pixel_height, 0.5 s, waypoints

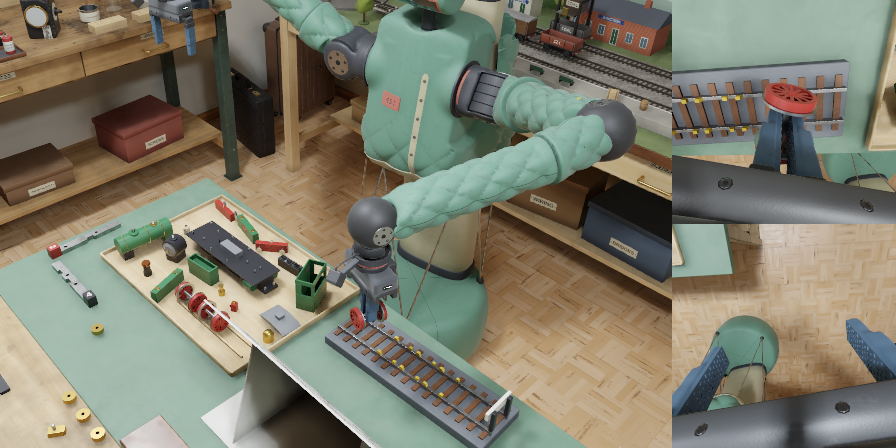R -406 717 1725, 0 100 0, -79 0 61, 110. L 67 920 959, 0 100 0, -47 0 88, 7. Base. Camera 1047, 0 60 80, 100 -1 0

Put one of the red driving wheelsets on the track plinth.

R174043330500500500500 L398331083500467500493 B500499500
